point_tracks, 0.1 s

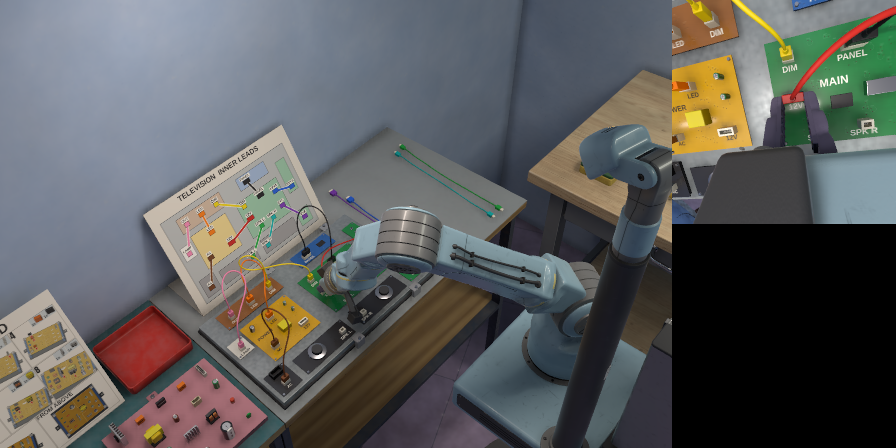R -30 146 1660, -38 26 89, 70 -55 46, 20. Base. Camera 1343, -7 -70 -71
0: (342.0, 275.8, 1.554)
1: (315.9, 291.0, 1.651)
2: (328.2, 280.9, 1.669)
base: (0.000, 0.000, 0.000)

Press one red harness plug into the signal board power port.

0: (342.1, 277.3, 1.557)
1: (319.2, 289.9, 1.659)
2: (325.3, 284.8, 1.668)
